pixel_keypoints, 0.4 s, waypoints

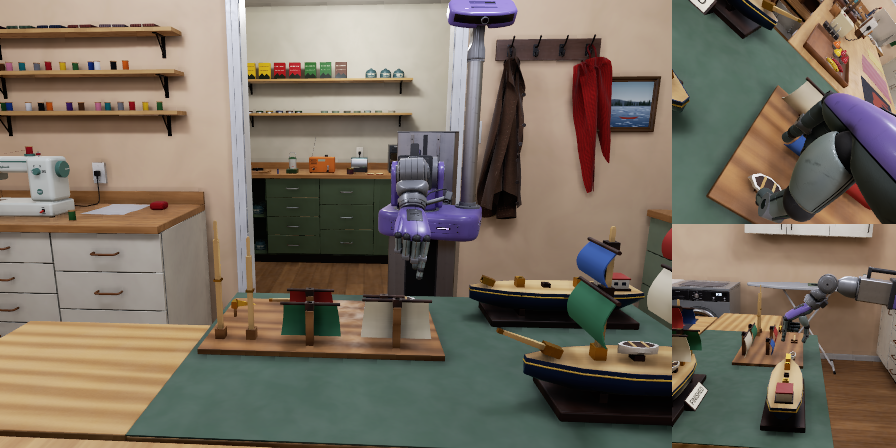R 180 98 1014, -3 98 20, -7 20 -98, 34, tips 15 11 122, 15 84 123, 7 36 87, -9 31 78, -18 32 70. Base. Camera 406, 0 -98 -20

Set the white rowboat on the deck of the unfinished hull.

R567504509565577511566589505t500500500i500500500m500500500r500500499l500500500
